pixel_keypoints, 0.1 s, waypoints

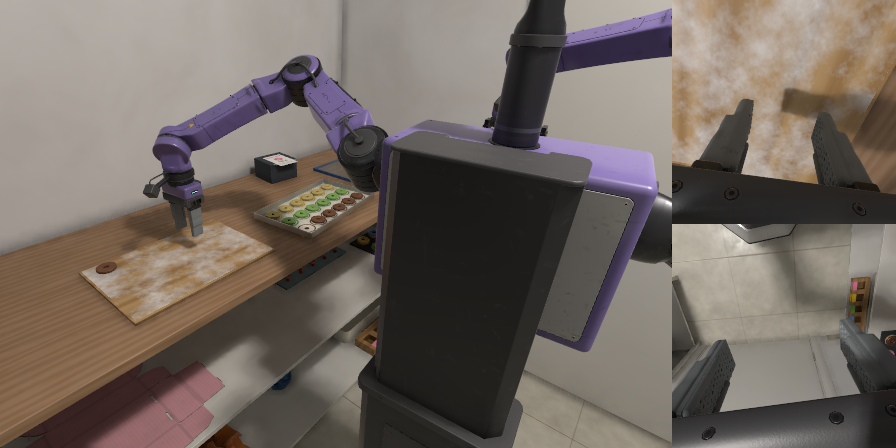R 379 -140 863, -2 89 46, -82 -27 50, 94. L -373 7 988, -1 89 46, -83 -27 49, 54. Base. Camera 534, 2 -89 -46

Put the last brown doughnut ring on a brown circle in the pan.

R682321500 L302452449304513452321527451 B500500501
